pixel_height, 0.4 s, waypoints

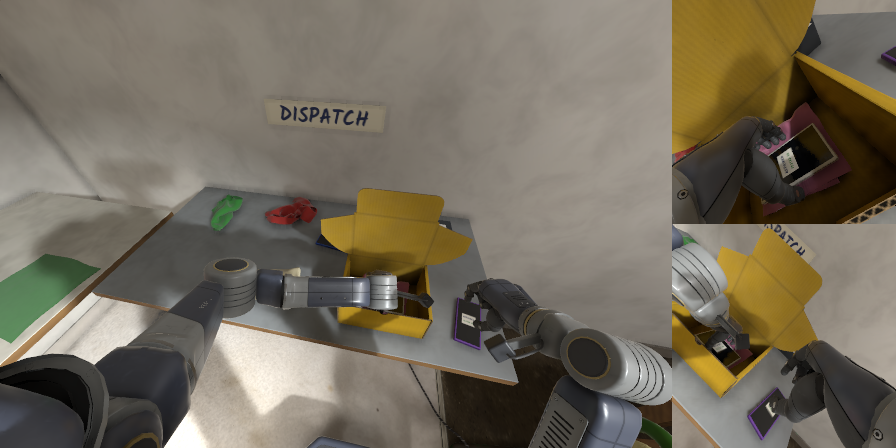R 291 480 256, -2 97 24, -7 -24 97, 21, tips 15 22 124, 15 72 126, 7 44 74, -10 40 66, -21 39 59. L 136 655 389, -1 100 0, -25 0 -97, 76, tips 15 -2 125, 21 -92 125, 4 -92 125, -12 -93 122, -28 -94 107. Base. Head 10 42. Camera 682, 0 67 74, 100 0 0

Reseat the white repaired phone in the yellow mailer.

R473310202500500500501t500500500i500500500m500500500r500500500l499500500 L381298023500500500499t500500500i500500499m500501500r499500500l500500500 B500500500
